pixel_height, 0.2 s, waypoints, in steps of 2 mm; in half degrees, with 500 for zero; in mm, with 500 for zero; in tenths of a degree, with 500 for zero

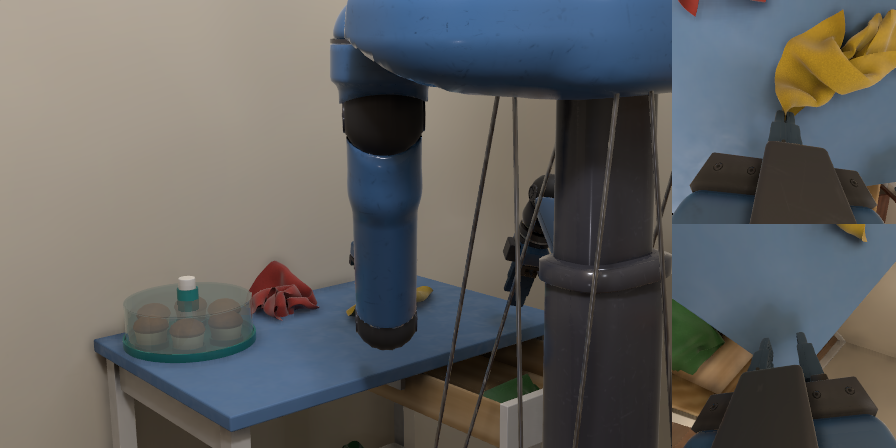R 331 524 1845, -23 92 33, -3 -34 94, 36. L 59 523 1824, -8 96 28, 92 -4 38, 2. Base. Camera 1401, -1 20 98, 100 3 0

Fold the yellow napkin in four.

R514292438 L367301437502518502501
